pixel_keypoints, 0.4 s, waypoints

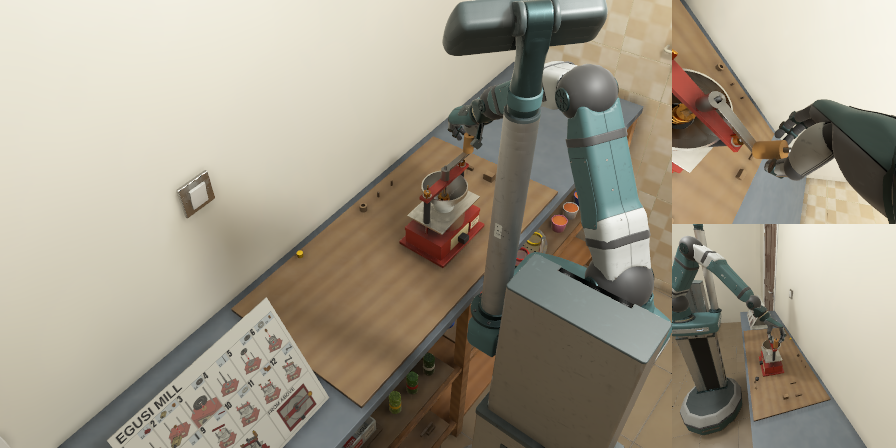R 342 -224 1704, 35 43 83, -70 -47 54, 35, tips 15 20 125, 25 71 126, 7 70 125. Base. Camera 1378, -8 -70 -71

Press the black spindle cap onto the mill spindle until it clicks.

R621330500640377499621362501t500499499i499504500m500505500 B500500500
